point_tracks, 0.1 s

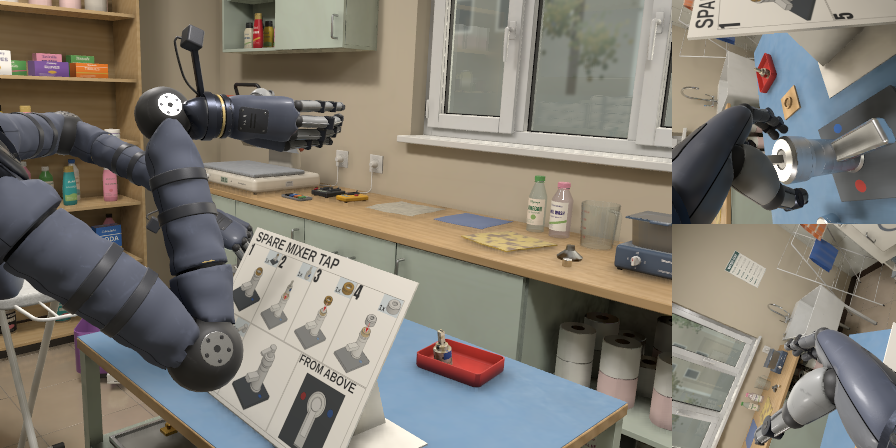R -51 -183 967, 40 -28 87, 91 27 -33, 96, tips 15 -12 123, 21 106 124, 4 106 125, -13 107 122, -28 104 102. L -204 98 1348, 21 79 57, -85 -15 51, 74, tips 15 -2 124, 23 -91 125, 6 -91 125, -10 -41 63, -22 -40 57. Base. Camera 527, 3 -98 -21
0: (261.7, 112.4, 0.863)
1: (268.0, 94.4, 0.986)
2: (336.2, 110.2, 0.948)
3: (0.015, -0.012, 0.123)
4: (0.021, 0.106, 0.124)
5: (0.004, 0.106, 0.125)
6: (-0.013, 0.107, 0.122)
7: (-0.028, 0.104, 0.102)
10: (220.6, 224.3, 1.280)
11: (221.4, 265.5, 1.372)
12: (255.7, 273.6, 1.324)
13: (0.015, -0.002, 0.124)
14: (0.023, -0.091, 0.125)
15: (0.006, -0.091, 0.125)
16: (-0.010, -0.041, 0.063)
17: (-0.022, -0.040, 0.057)
base: (0.000, 0.000, 0.000)

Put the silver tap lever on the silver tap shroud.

0: (261.6, 112.4, 0.863)
1: (268.0, 94.4, 0.986)
2: (336.2, 110.2, 0.948)
10: (220.6, 223.7, 1.279)
11: (221.4, 265.0, 1.371)
12: (255.6, 273.1, 1.324)
13: (0.015, -0.003, 0.124)
16: (-0.010, -0.041, 0.065)
17: (-0.021, -0.040, 0.058)
